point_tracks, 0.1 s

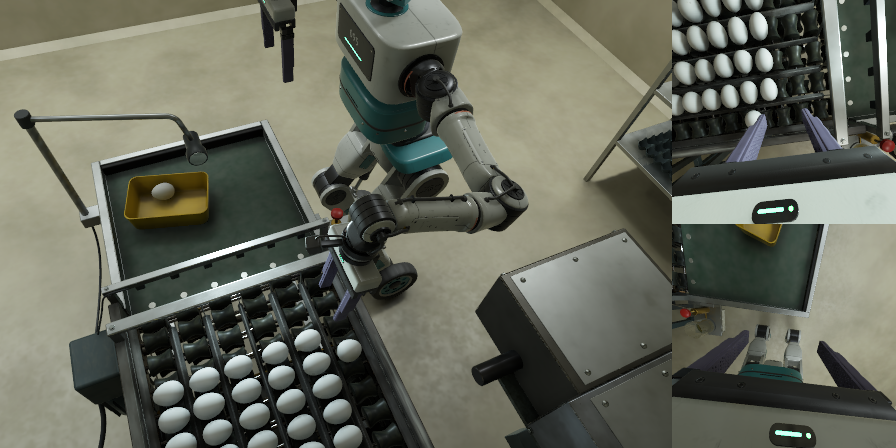R -138 -395 1157, -5 57 82, -39 -77 51, 128. L -6 148 958, -24 61 75, -38 -78 50, 66. Camera 1047, 5 -57 -82
0: (274.7, 11.5, 1.058)
1: (287.7, 77.0, 1.119)
2: (267.5, 40.1, 1.194)
10: (348.2, 264.6, 0.867)
11: (324.1, 279.3, 0.979)
12: (340.6, 316.4, 0.936)

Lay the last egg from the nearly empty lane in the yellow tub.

0: (274.6, 11.6, 1.058)
1: (287.7, 77.0, 1.119)
2: (267.4, 40.1, 1.194)
10: (363.8, 288.0, 0.859)
11: (337.8, 300.9, 0.971)
12: (355.1, 339.0, 0.927)
